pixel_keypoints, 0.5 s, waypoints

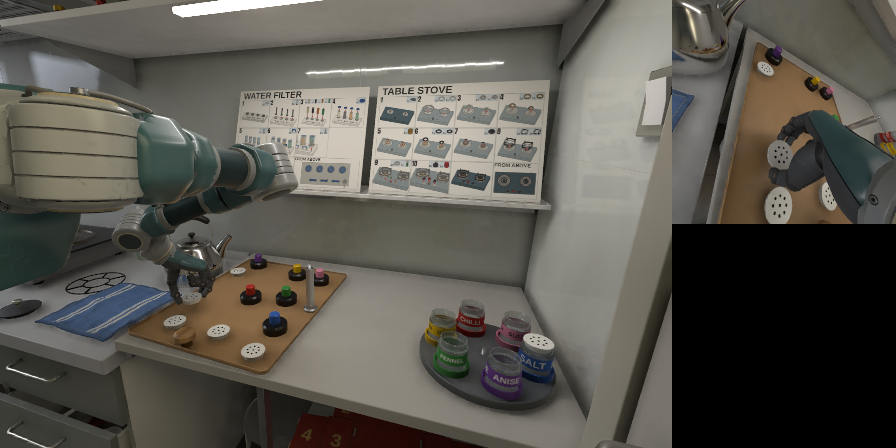R -366 180 832, 0 97 26, 69 -19 70, 42, tips 15 16 124, 24 73 125, 6 74 125, -10 40 61, -21 40 55. Base. Camera 1303, 0 -96 -27

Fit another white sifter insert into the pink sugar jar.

R393529454388604461407595451t500508499i499495499m500498500r500500498l500501498 B500500500
